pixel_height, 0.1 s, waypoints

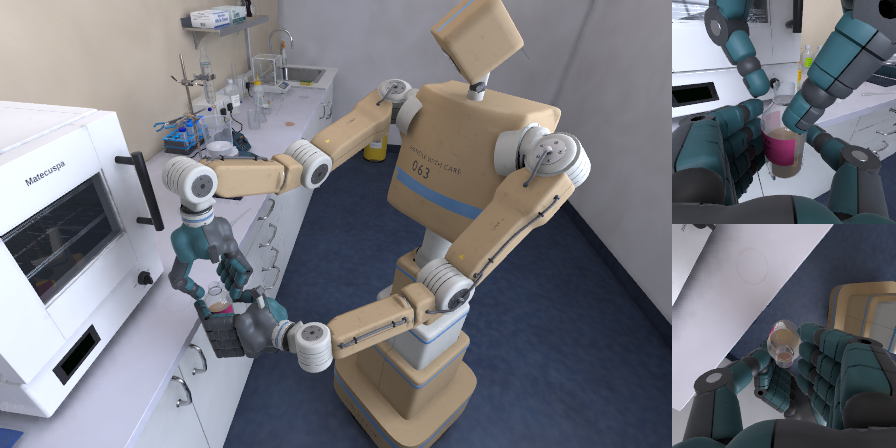R -254 574 559, -1 100 0, 82 0 57, 42, tips 0 -35 180, 43 33 183, 14 33 183, -14 33 183, -43 33 183. L -244 653 553, -85 18 49, 50 0 87, 55, tips 0 42 180, 43 -39 183, 14 -39 183, -14 -39 183, -43 -39 183. Camera 726, 2 58 82, 100 -4 0

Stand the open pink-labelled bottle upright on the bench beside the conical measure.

R212282153500500500497t500502500i500498500m500498500r500498500l500498500 L221308074500500500485t500471492i500512498m500513498r500513498l500513498
